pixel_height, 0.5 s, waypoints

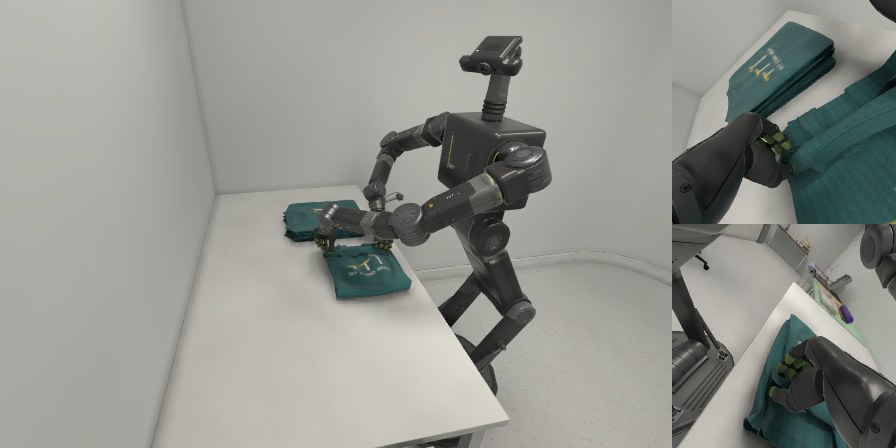R 199 741 1169, 3 99 -14, 19 -15 -97, 22, tips 17 27 125, 21 65 126, 4 63 125, -13 63 121, -28 65 109. L -20 741 1139, 1 100 -4, 19 -4 -98, 19, tips 14 -29 125, 21 -62 125, 4 -63 125, -12 -62 121, -27 -65 109. Base. Camera 784, 0 48 88, 100 0 0

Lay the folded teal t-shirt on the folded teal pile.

R384244046515500503515t498496499i500506500m500509500r500509500l500509500 L331248045509498502516t501507500i500490500m500492500r500490500l500491500 B500500500
